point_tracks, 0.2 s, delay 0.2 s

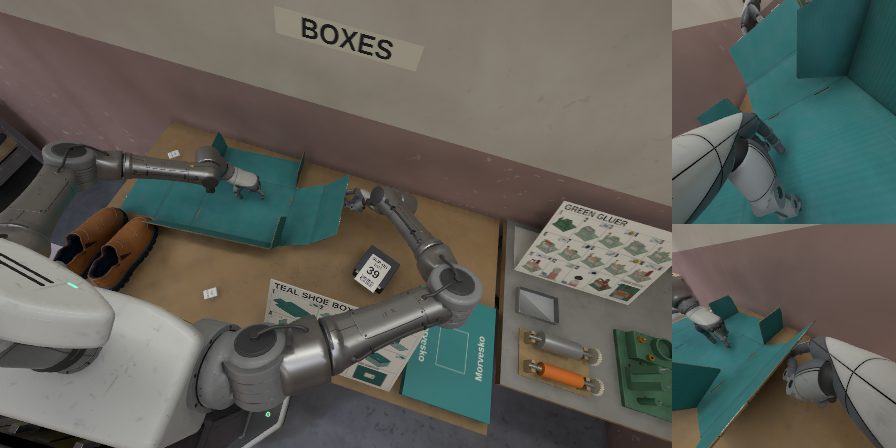R 28 -38 1066, -64 54 55, -16 -79 59, 0, tips 27 86 102, 32 120 131, 6 43 71, -11 41 63. L -326 -103 1194, -8 45 89, -99 2 -10, 43, tips 12 -9 134, 16 -89 135, 7 -48 73, -11 -44 65. Base. Camera 1062, 9 -45 -89
0: (367.5, 191.3, 1.000)
1: (343.7, 214.1, 1.060)
2: (342.7, 209.7, 1.072)
3: (0.027, 0.086, 0.102)
4: (0.032, 0.120, 0.131)
5: (0.006, 0.043, 0.071)
6: (-0.011, 0.041, 0.063)
10: (245.2, 178.6, 1.087)
11: (242.4, 196.6, 1.191)
12: (259.0, 196.4, 1.197)
13: (0.012, -0.009, 0.134)
14: (0.016, -0.089, 0.135)
15: (0.007, -0.048, 0.073)
16: (-0.011, -0.044, 0.065)
base: (0.000, 0.000, 0.000)

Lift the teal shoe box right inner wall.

0: (344.9, 173.8, 0.944)
1: (324.1, 200.5, 1.009)
2: (323.3, 196.1, 1.021)
3: (0.028, 0.086, 0.102)
5: (0.006, 0.043, 0.069)
10: (245.2, 180.4, 1.097)
11: (242.3, 198.1, 1.200)
12: (258.5, 197.9, 1.207)
13: (0.012, -0.011, 0.134)
14: (0.016, -0.090, 0.135)
15: (0.007, -0.047, 0.076)
16: (-0.011, -0.043, 0.068)
